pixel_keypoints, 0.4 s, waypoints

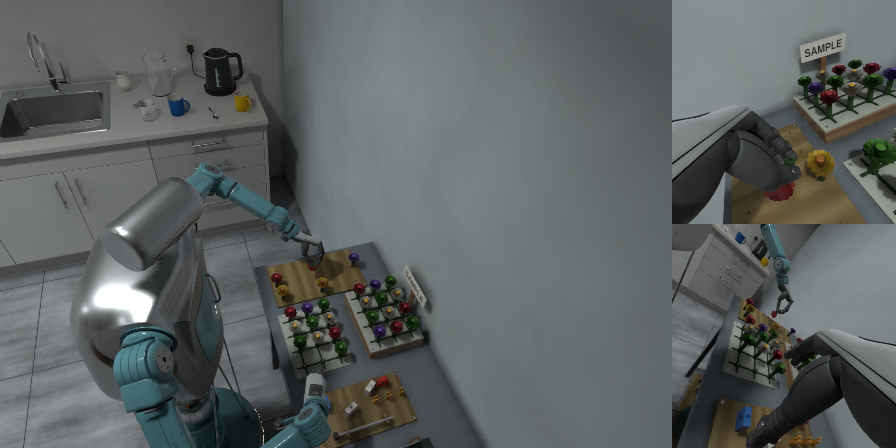R -63 473 1269, -4 51 86, 12 -85 51, 96, tips 15 -12 123, 21 106 124, 4 106 125. L -79 145 1708, 13 94 31, -95 21 -25, 5, tips 15 -34 124, 21 -53 125, 5 -56 125. Base. Camera 1424, 6 -71 -70

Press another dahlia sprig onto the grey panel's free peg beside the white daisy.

R476738500t500500500i500500500 L482515484482549511485548509t500494498i500504499m500503499 B500500500
